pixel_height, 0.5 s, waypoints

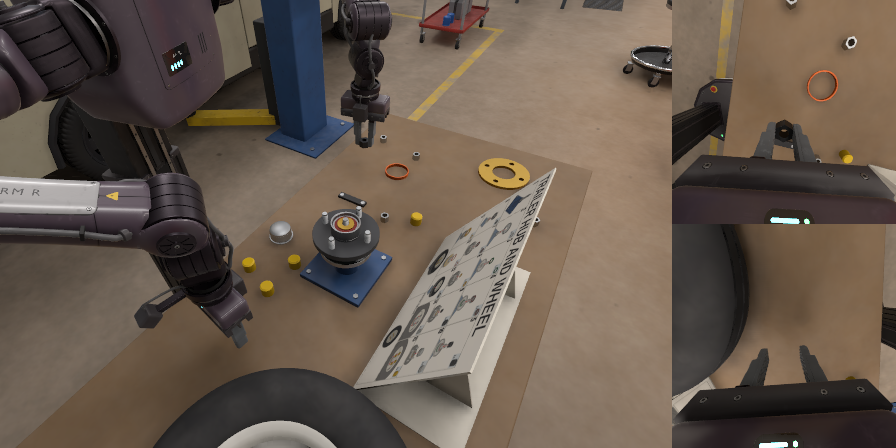R -199 568 320, 0 100 1, -73 0 68, 44. L 55 538 841, 0 100 0, 93 0 -38, 23. Base. Camera 664, -3 71 71, 100 4 0

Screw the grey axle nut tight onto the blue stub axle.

R230329097500500500500 L355160188500429500489 B500500500
